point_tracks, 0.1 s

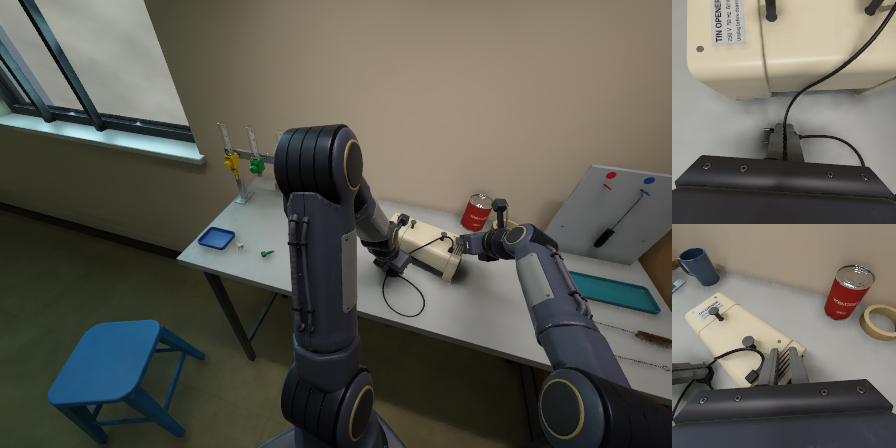R 354 45 761, -12 1 99, 99 -11 12, 14. L 171 120 804, 33 43 84, 70 48 -53, 3. Camera 1509, 0 -74 -67
0: (492.7, 241.6, 0.642)
1: (457.1, 240.0, 0.759)
2: (468.5, 238.5, 0.763)
10: (386.2, 249.6, 0.704)
11: (396.7, 266.3, 0.798)
12: (390.3, 262.0, 0.810)

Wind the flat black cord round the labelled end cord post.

0: (491.3, 243.4, 0.647)
1: (456.1, 242.2, 0.764)
2: (467.5, 240.7, 0.768)
10: (385.1, 248.4, 0.701)
11: (395.9, 265.6, 0.794)
12: (389.4, 260.9, 0.807)
